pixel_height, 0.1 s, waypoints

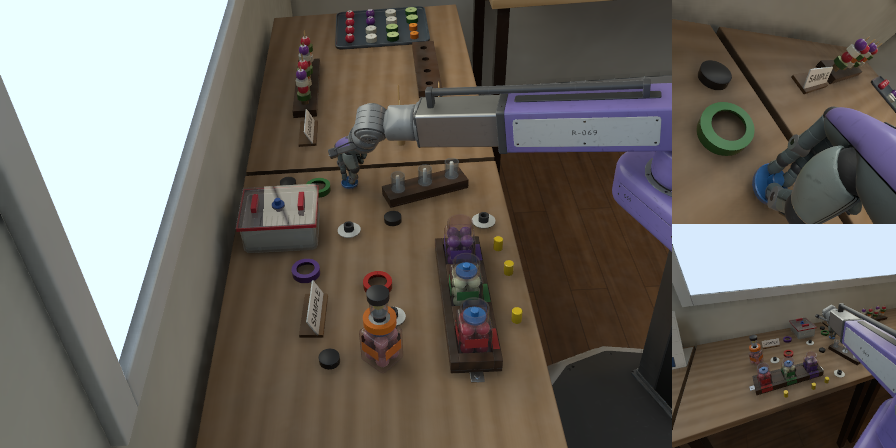R -58 1042 1428, 0 100 0, -40 0 92, 5, tips 15 37 121, 24 58 122, 6 56 122, -8 28 69, -16 30 59. Base. Camera 1071, -5 64 77, 100 9 0

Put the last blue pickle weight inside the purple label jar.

R347153092500499499495t501510496i498493498m500494497r500500496l500501497 B500500500
